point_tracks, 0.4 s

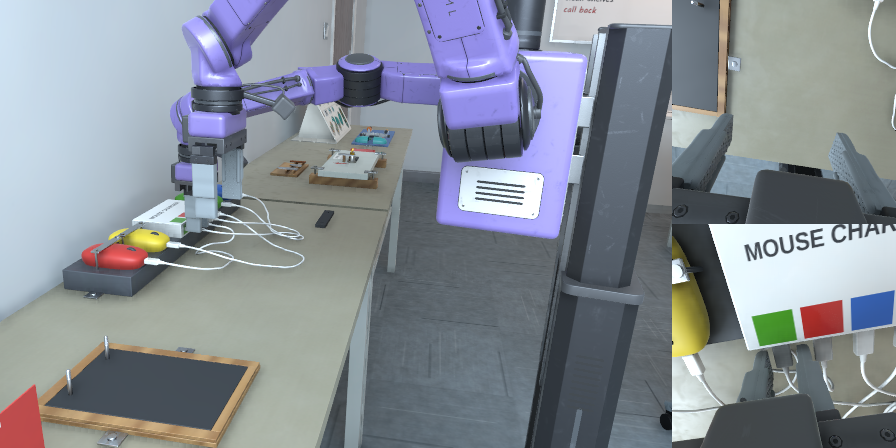R -267 -2 1133, -6 95 30, 17 -29 94, 25. L -161 -35 818, -4 95 30, 16 -29 94, 92. Base. Camera 413, 4 -95 -30
0: (196.2, 160.9, 1.097)
1: (192.0, 225.4, 1.112)
2: (201.1, 218.8, 1.154)
10: (217.5, 111.0, 0.781)
11: (232.3, 188.6, 0.870)
12: (203.9, 208.9, 0.765)
base: (0.000, 0.000, 0.000)

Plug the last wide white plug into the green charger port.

0: (209.1, 123.5, 1.086)
1: (205.7, 189.7, 1.098)
2: (215.4, 183.5, 1.146)
10: (217.7, 110.9, 0.782)
11: (232.5, 188.5, 0.871)
12: (204.1, 208.8, 0.765)
